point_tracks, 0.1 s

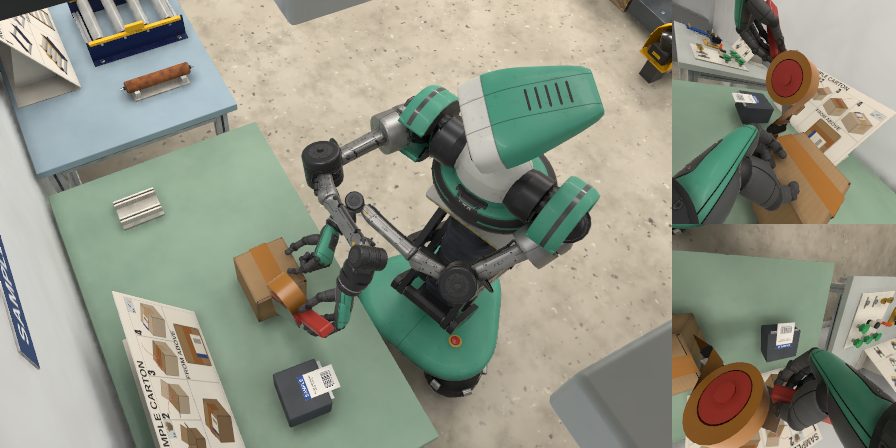R -62 203 1412, -89 28 37, 41 83 37, 16, tips 11 28 124, 24 59 126, 4 60 125, -12 60 121, -28 60 109. L -115 94 1621, -89 34 31, -15 -85 50, 23, tips 15 -21 124, 15 -74 125, 6 -43 74, -9 -41 66, -21 -39 60. Base. Camera 1577, 5 -51 -86
0: (355.7, 301.6, 1.368)
1: (303.7, 307.7, 1.406)
2: (310.7, 320.4, 1.419)
3: (0.011, 0.028, 0.124)
4: (0.024, 0.059, 0.126)
5: (0.004, 0.060, 0.125)
6: (-0.012, 0.060, 0.121)
7: (-0.028, 0.060, 0.109)
10: (331.6, 244.4, 1.583)
11: (289.0, 252.4, 1.631)
12: (290.9, 267.1, 1.610)
13: (0.015, -0.021, 0.124)
14: (0.015, -0.074, 0.125)
15: (0.006, -0.043, 0.074)
16: (-0.009, -0.041, 0.066)
17: (-0.021, -0.039, 0.060)
base: (0.000, 0.000, 0.000)

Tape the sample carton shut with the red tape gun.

0: (352.8, 292.6, 1.354)
1: (303.7, 306.6, 1.396)
2: (308.3, 314.5, 1.401)
3: (0.011, 0.059, 0.112)
4: (0.021, 0.045, 0.121)
5: (0.004, 0.052, 0.122)
6: (-0.012, 0.056, 0.120)
7: (-0.027, 0.059, 0.109)
10: (331.0, 246.0, 1.587)
11: (289.1, 254.3, 1.637)
12: (290.9, 268.7, 1.616)
13: (0.008, -0.021, 0.123)
14: (0.014, -0.073, 0.125)
16: (-0.009, -0.041, 0.067)
17: (-0.021, -0.039, 0.059)
base: (0.000, 0.000, -0.001)
